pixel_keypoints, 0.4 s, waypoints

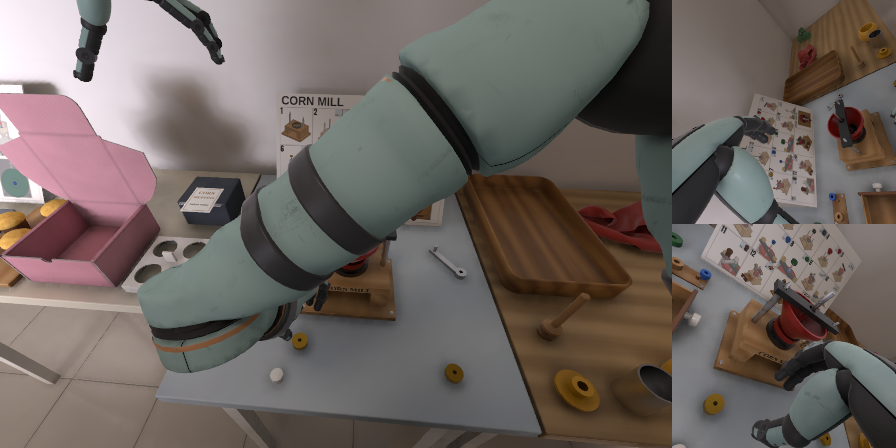R -48 129 394, 0 73 68, 57 -56 60, 43, tips 13 11 105, 20 68 106, 5 67 105. L -193 -165 307, 0 73 69, -87 34 -36, 81, tips 13 25 95, 18 -104 95, 3 -104 96. Base. Camera 500, 0 -73 -68

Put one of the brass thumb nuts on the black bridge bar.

R454593701458688657466628667t500500500i500500500m500500500 L257089500t500500500i500500500m500500500 B500500500
